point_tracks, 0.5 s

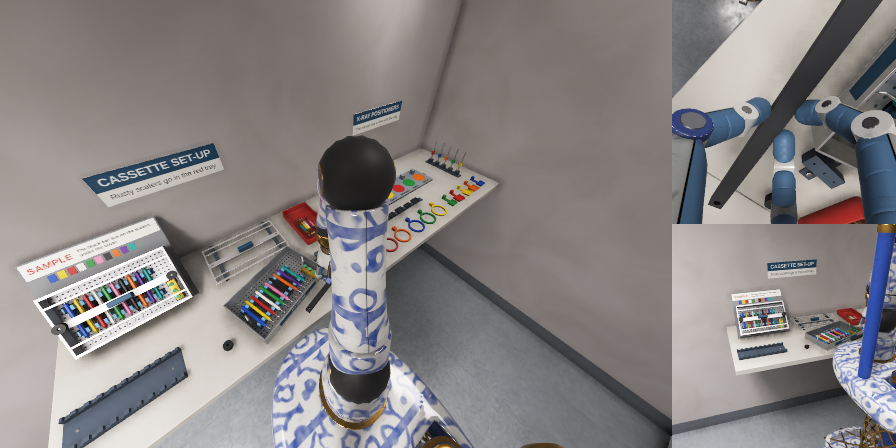R -12 178 775, 3 71 70, -84 -36 40, 20, tips 0 -20 146, 15 9 145, -15 8 145. Base. Camera 733, 0 -71 -71
0: (329.9, 252.9, 0.691)
1: (336.3, 277.1, 0.767)
2: (326.7, 271.8, 0.784)
3: (0.000, -0.020, 0.146)
4: (0.015, 0.009, 0.145)
5: (-0.015, 0.008, 0.145)
base: (0.000, 0.000, 0.000)

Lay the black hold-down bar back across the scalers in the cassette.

0: (309.5, 249.6, 0.671)
1: (316.3, 274.0, 0.750)
2: (310.4, 270.6, 0.760)
3: (0.000, -0.015, 0.145)
4: (0.015, 0.005, 0.145)
5: (-0.013, 0.005, 0.144)
